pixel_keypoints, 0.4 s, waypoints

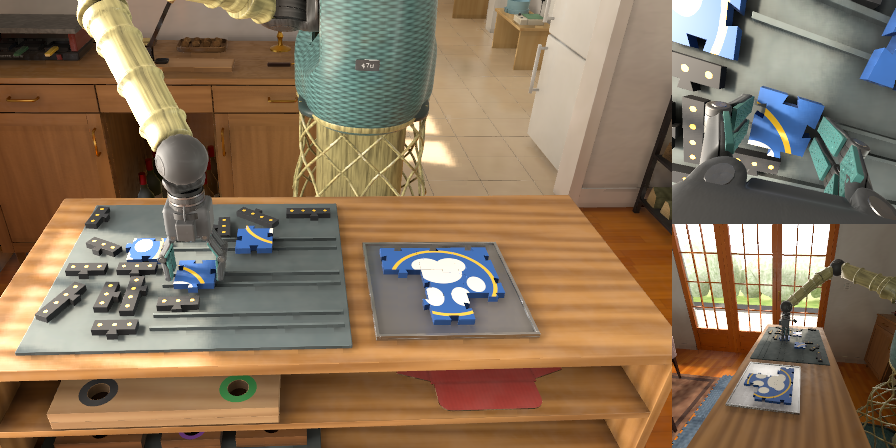R -269 85 1141, -2 85 53, 100 -1 6, 83. Base. Camera 725, 2 -84 -53

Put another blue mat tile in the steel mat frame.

R353485500336565500383564500 B500500500
